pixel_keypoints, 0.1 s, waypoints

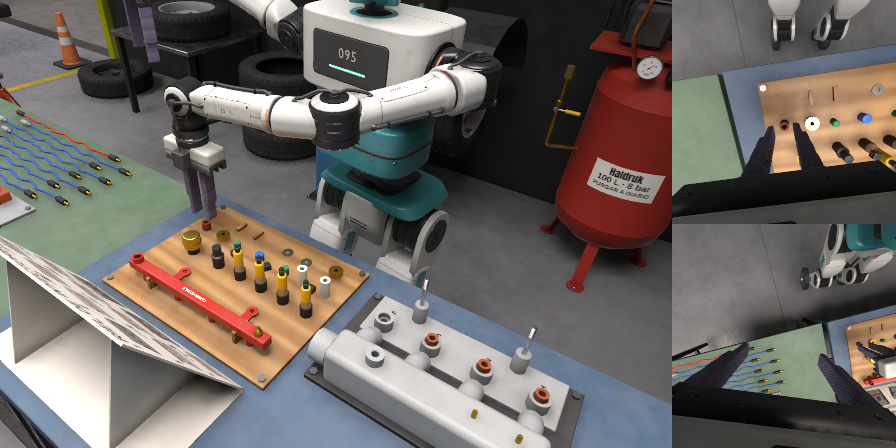R -454 -418 1112, -3 81 59, 54 51 -67, 128. L -291 -31 1029, -4 80 59, 83 36 -44, 34. Base. Camera 651, 4 -80 -60

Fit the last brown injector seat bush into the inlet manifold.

R299156500302226500319251501 L361418509378494510361481509 B500500500
